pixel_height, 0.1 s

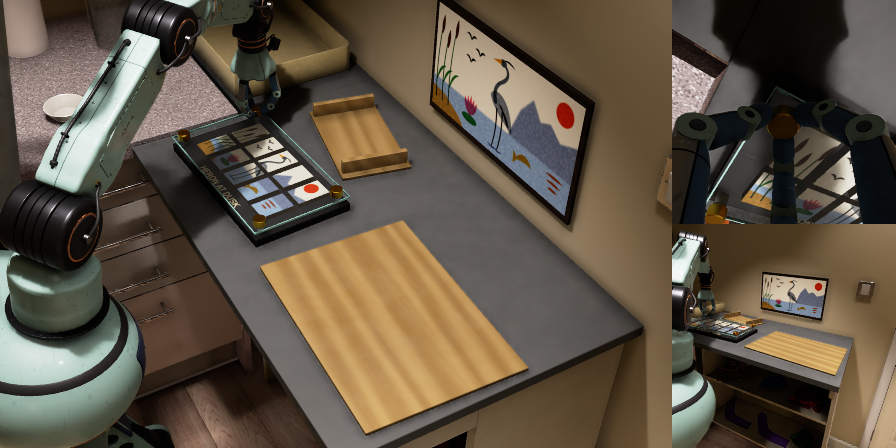R -175 1119 1726, -1 100 -1, 54 0 -84, 19, tips 0 -18 146, 15 9 146, -15 9 146. Base. Camera 1171, 0 64 77, 100 0 0

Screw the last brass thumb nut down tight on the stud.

R254107052500557499485t500508497i488494494m511491493 B500500500
